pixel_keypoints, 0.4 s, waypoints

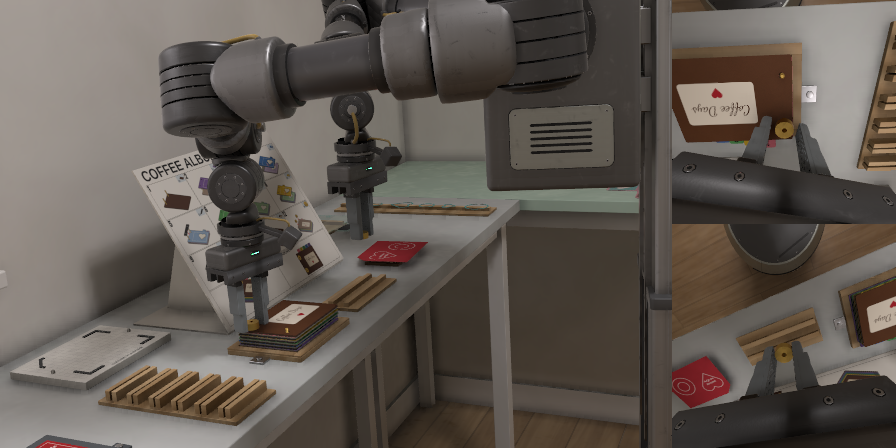R 44 11 1537, 8 97 23, -58 24 -78, 21. L -127 143 1363, 8 97 24, -66 23 -71, 32. Base. Camera 499, -8 -97 -24

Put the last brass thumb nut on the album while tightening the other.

R519404500530504499519511501 L407527500409648501420635499 B500500500
